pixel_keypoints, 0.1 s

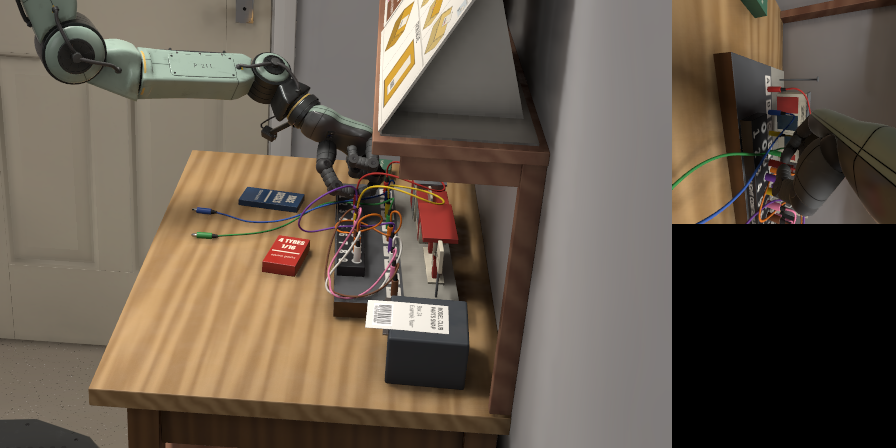R 40 -46 1904, 20 91 -37, 95 -9 31, 0, tips 22 41 129, 25 65 132, 8 53 77, -13 51 69. Camera 866, 5 -90 -44

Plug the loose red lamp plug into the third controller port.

R508367500t504522488i505479485m500500500r500500500
